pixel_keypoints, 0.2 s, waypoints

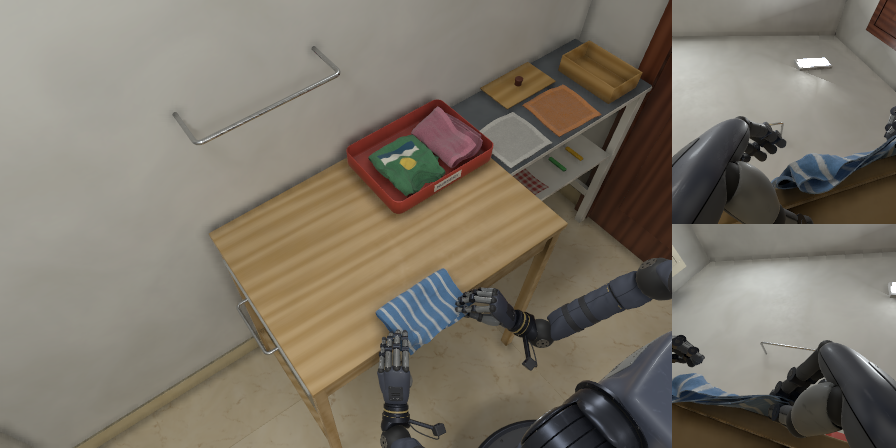R 315 213 1375, -95 -5 30, -20 -66 -72, 1, tips 15 36 125, 22 52 126, 4 51 126, -13 47 122, -28 48 109. L 166 299 1343, 13 -75 65, 16 66 73, 81, tips 15 0 124, 21 -95 125, 4 -96 125, -12 -93 122, -28 -95 107. Base. Camera 2099, -8 -58 -81

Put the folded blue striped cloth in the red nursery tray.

R673631500623627498623622502t502525490i498486494m500492496r500500500l500501500 L566740507569686504568658509t500495500i500505500m500505500r500504500l500503501 B500500500
